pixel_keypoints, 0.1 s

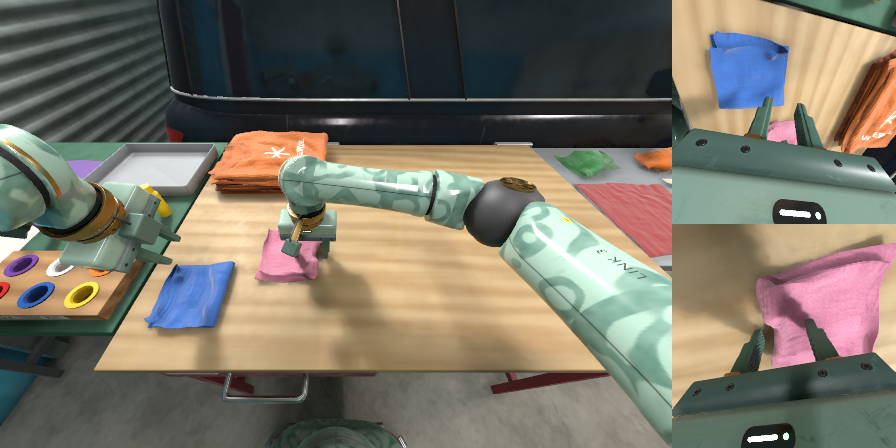R -58 66 522, -3 66 75, -100 -2 -2, 56. L -292 42 386, 0 39 92, 9 -92 39, 30. Base. Head 0 49. Camera 1251, 0 -66 -75

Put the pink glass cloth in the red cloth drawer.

R471490505491542505458541505 L264492500 B500500500 E500499
